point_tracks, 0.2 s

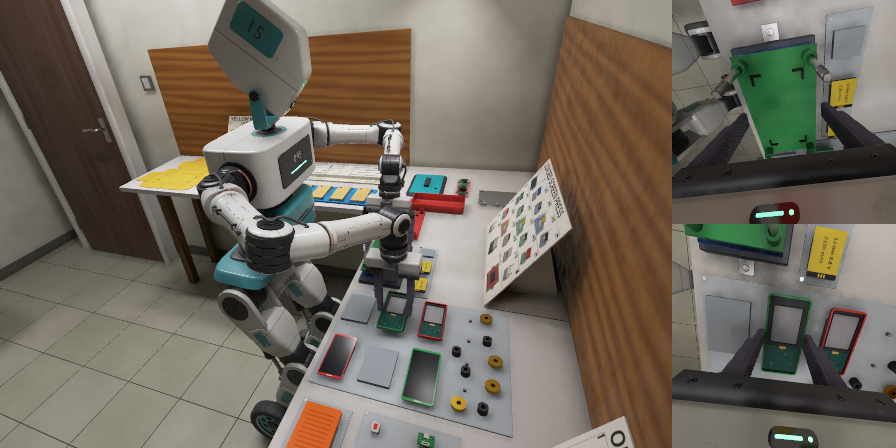R 153 216 959, 9 86 50, 93 10 -34, 65. L 159 77 1144, 0 96 28, 93 10 -35, 122. Base. Camera 1516, -9 -86 -50
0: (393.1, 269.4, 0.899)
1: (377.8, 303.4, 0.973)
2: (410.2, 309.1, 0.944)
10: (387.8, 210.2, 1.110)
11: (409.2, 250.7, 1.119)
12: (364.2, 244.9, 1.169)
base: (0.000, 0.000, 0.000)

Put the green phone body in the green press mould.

0: (392.8, 254.5, 0.882)
1: (380.0, 290.6, 0.955)
2: (407.4, 295.1, 0.930)
10: (387.6, 198.5, 1.095)
11: (409.4, 239.6, 1.103)
12: (363.8, 234.2, 1.153)
